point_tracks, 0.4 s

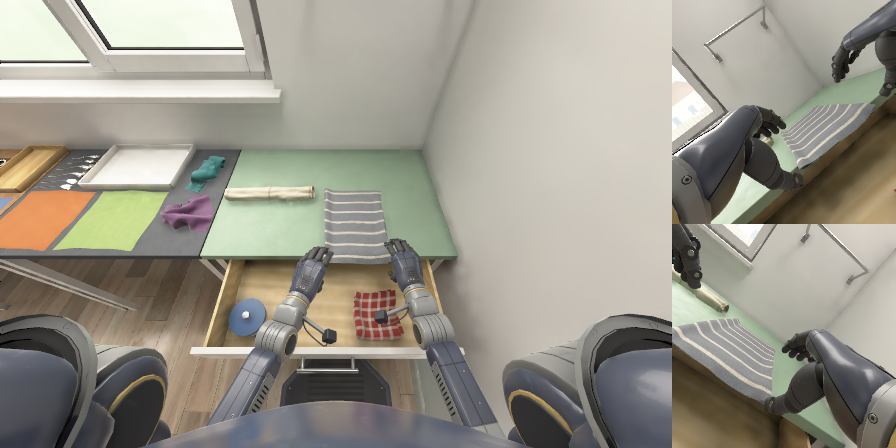R 164 107 680, -9 -7 99, -10 -99 -8, 76, tips 15 2 124, 21 92 125, 4 92 125, -12 93 122, -28 94 107. L -33 130 656, 23 -4 97, -27 96 10, 76, tips 15 -2 124, 21 -92 125, 4 -92 126, -12 -93 121, -28 -94 108. Base. Head 0 54. Camera 1497, 0 -58 -81
0: (404.7, 269.1, 0.561)
1: (390.2, 273.6, 0.684)
2: (387.6, 242.8, 0.677)
3: (0.015, 0.002, 0.124)
4: (0.021, 0.092, 0.125)
5: (0.004, 0.092, 0.125)
6: (-0.012, 0.093, 0.122)
7: (-0.028, 0.094, 0.107)
10: (310.1, 279.1, 0.540)
11: (319.7, 282.6, 0.661)
12: (328.1, 252.0, 0.651)
13: (0.015, -0.002, 0.124)
14: (0.021, -0.092, 0.125)
15: (0.004, -0.092, 0.126)
16: (-0.012, -0.093, 0.121)
17: (-0.028, -0.094, 0.108)
base: (0.000, 0.000, 0.000)
head: (0.000, 0.948)

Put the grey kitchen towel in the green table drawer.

0: (403.3, 270.3, 0.573)
1: (389.4, 274.7, 0.696)
2: (386.7, 244.2, 0.689)
4: (0.021, 0.092, 0.126)
10: (312.7, 276.4, 0.559)
11: (321.5, 280.3, 0.681)
12: (329.7, 250.5, 0.671)
13: (0.015, -0.001, 0.124)
14: (0.021, -0.093, 0.125)
15: (0.004, -0.093, 0.126)
